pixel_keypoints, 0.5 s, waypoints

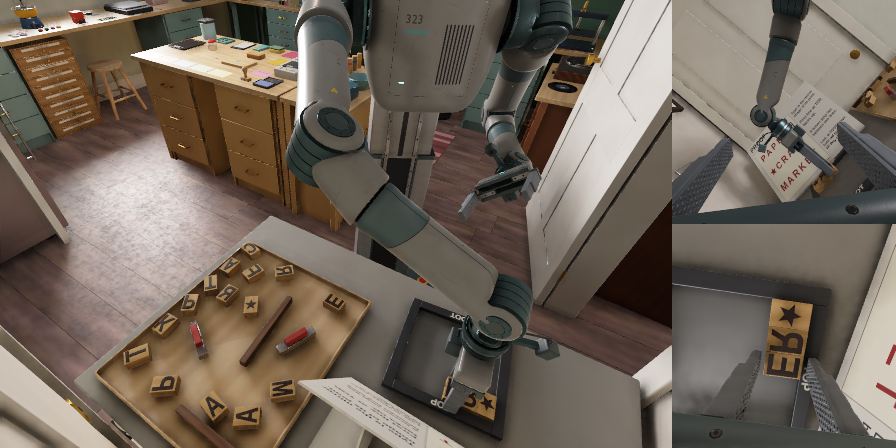R 221 307 655, -2 75 66, -44 59 -68, 56. L 344 -42 772, -54 43 -72, -68 28 67, 128. Base. Camera 1530, 2 -75 -66

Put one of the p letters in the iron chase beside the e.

R606656470596685475587740471 L665442500
